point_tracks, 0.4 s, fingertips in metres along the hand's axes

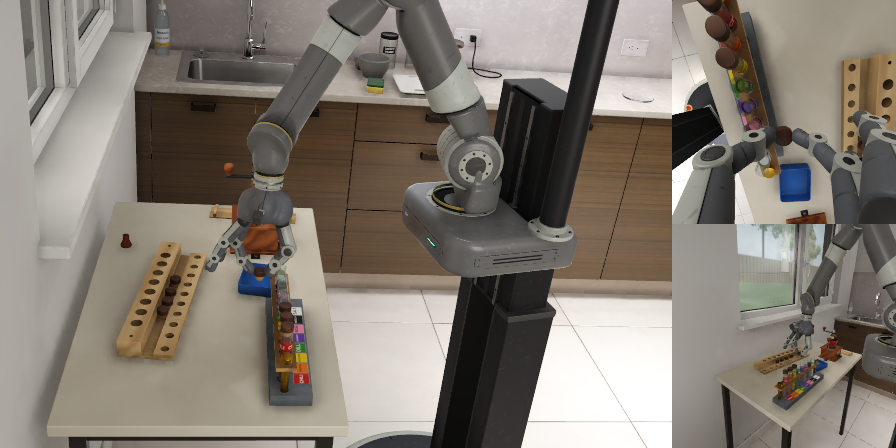R -160 88 1739, -12 94 32, -98 -16 10, 19, tips 0 -23 175, 30 96 176, 0 20 178, -30 96 176. Base. Camera 1059, 9 -89 -45
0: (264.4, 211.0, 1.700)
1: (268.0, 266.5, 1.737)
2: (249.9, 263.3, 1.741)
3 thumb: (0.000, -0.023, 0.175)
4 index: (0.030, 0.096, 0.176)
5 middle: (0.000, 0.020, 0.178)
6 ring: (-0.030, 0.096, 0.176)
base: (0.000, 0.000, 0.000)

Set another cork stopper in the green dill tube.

0: (284.5, 223.7, 1.644)
1: (287.1, 279.7, 1.683)
2: (274.9, 279.3, 1.680)
3 thumb: (0.000, -0.018, 0.174)
5 middle: (0.000, 0.013, 0.176)
6 ring: (-0.030, 0.095, 0.176)
